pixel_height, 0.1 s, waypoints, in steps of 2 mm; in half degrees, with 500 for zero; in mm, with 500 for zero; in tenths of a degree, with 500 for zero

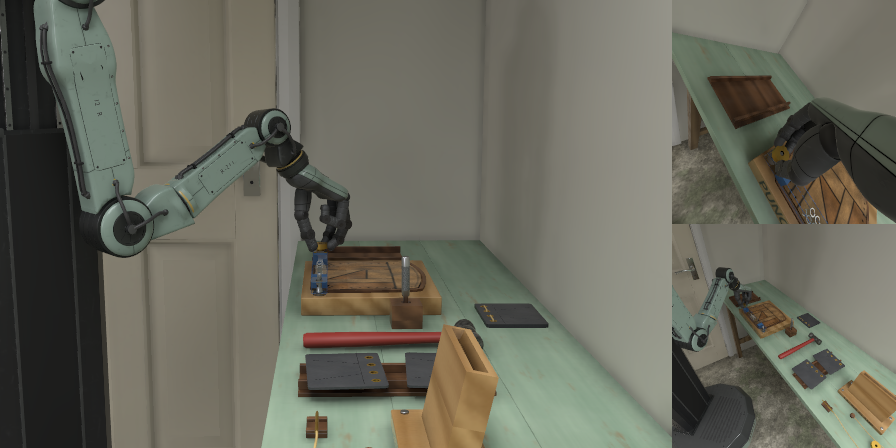R -31 314 1668, 0 100 0, 87 0 49, 18, tips 12 36 148, 31 72 149, 8 74 150, -13 49 71. Base. Camera 1210, 0 16 99, 100 0 0

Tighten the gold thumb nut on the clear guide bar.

R320240448500526500483t514534487i497487495m499483491r500501498 B500500500
